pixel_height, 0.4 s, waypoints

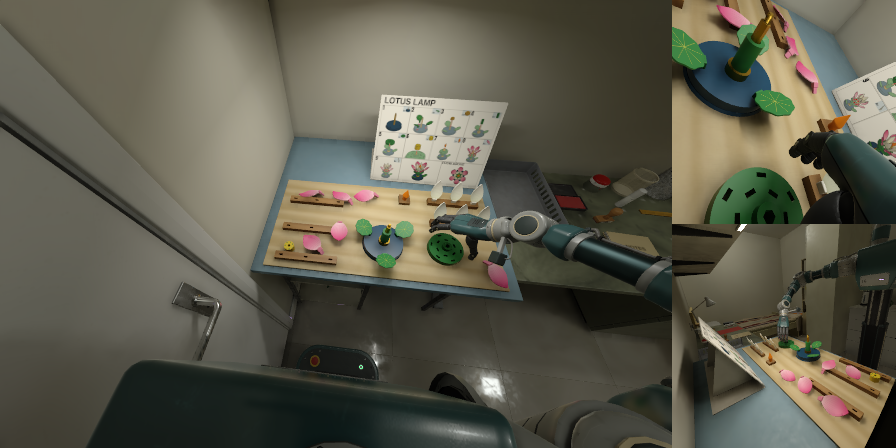R 351 617 317, 1 100 1, -69 0 72, 96, tips 15 -19 118, 21 114 119, 4 116 119, -12 118 115, -28 112 96. Base. Head 7 58. Camera 683, 0 85 53, 100 0 0

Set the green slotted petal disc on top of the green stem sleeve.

R449243059500500500500t500496498i500503499m500501499r500500500l500504496 B500500500
